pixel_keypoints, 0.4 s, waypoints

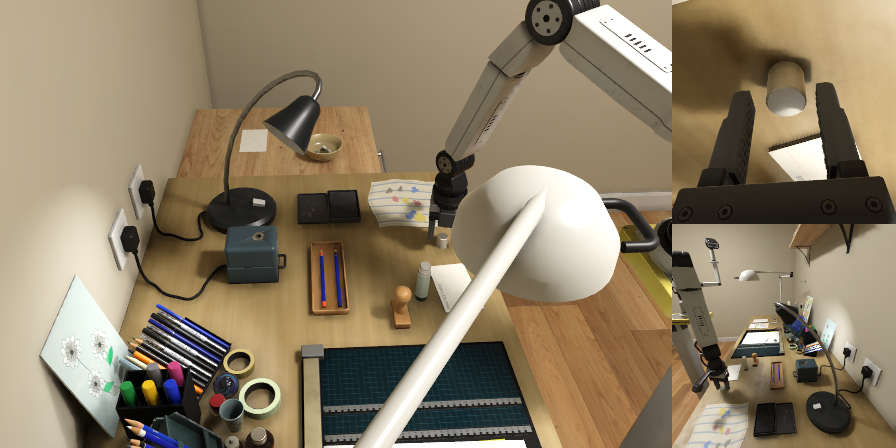R 228 24 1181, -1 78 63, 99 11 -13, 38. Camera 789, 1 -78 -63

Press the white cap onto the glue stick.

R611451508590516508617522508
